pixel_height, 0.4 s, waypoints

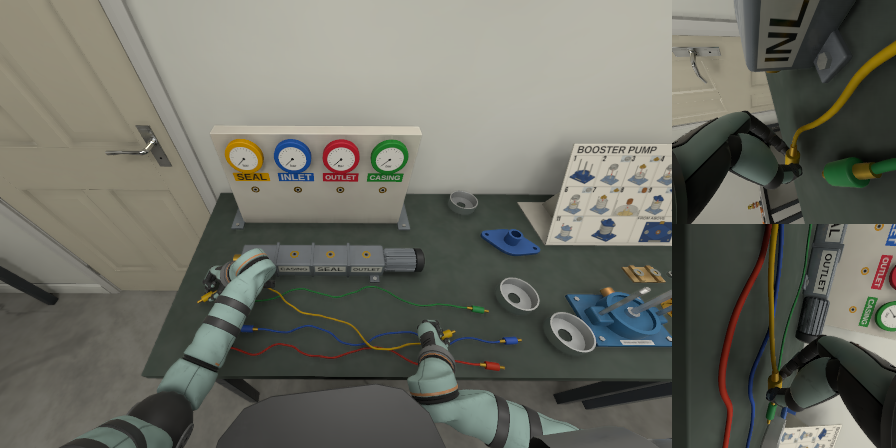R 250 628 206, 72 64 25, -33 0 94, 4, tips 12 28 105, 13 51 105, 5 37 58. L -325 631 309, -55 72 -43, 62 0 -79, 4, tips 13 -27 104, 13 -51 105, 6 -37 57. Base. Head -6 47. Camera 658, 0 75 66, 100 0 0

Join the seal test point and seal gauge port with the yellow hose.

R434316085498503514496t502511497i502491497m500500497 L206280078496521502496t501487496i502512496m500500498 B500500500
